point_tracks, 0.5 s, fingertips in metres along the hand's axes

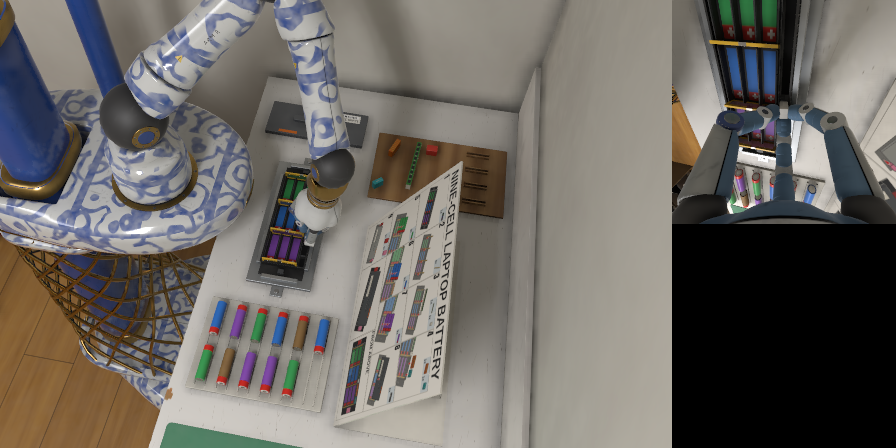R -52 16 1376, -19 45 87, 78 61 -15, 5, tips 0 -13 146, 10 6 146, -6 3 146. Base. Camera 1213, 2 -53 -85
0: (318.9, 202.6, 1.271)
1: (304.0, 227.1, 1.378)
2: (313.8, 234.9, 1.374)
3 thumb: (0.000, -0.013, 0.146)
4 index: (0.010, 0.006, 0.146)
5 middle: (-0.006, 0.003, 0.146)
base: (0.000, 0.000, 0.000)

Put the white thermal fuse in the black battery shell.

0: (318.5, 199.4, 1.263)
1: (304.6, 225.1, 1.369)
2: (312.4, 231.3, 1.366)
3 thumb: (0.000, -0.009, 0.144)
4 index: (0.006, 0.002, 0.143)
5 middle: (-0.004, 0.002, 0.145)
